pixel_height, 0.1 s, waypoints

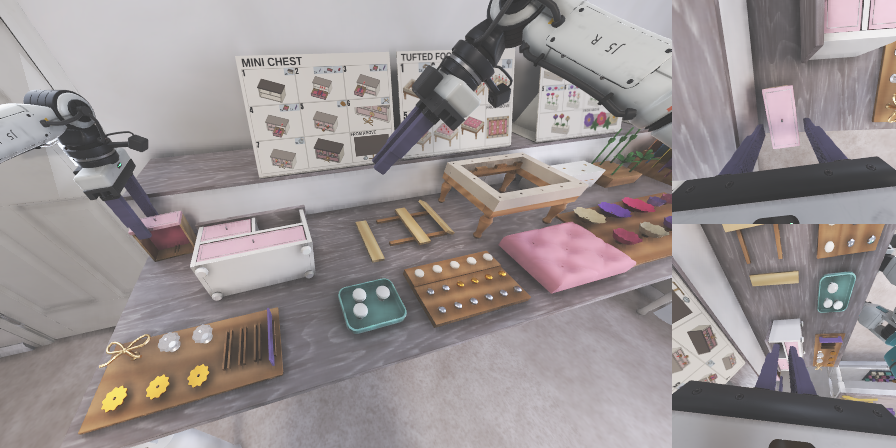R 89 203 403, -56 83 2, -1 2 -100, 17. L -470 371 416, 0 100 0, 36 0 -93, 72. Base. Head 0 42. Camera 489, 0 67 74, 100 0 0

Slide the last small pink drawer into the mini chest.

R381162286499501500500 L146222118500500500460 B500500500 E499499
